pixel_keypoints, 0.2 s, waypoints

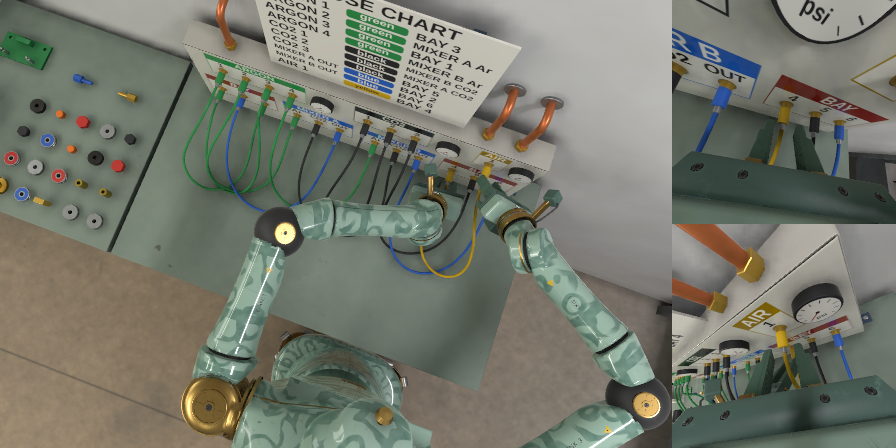R 322 -82 1063, -14 -63 77, 82 36 45, 29. L 258 -89 1179, 41 -41 81, 90 30 -31, 28. Base. Camera 2072, 0 -16 -99

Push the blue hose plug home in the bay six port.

R675520479643458481659471481 L589492480613465482594457482 B500500500
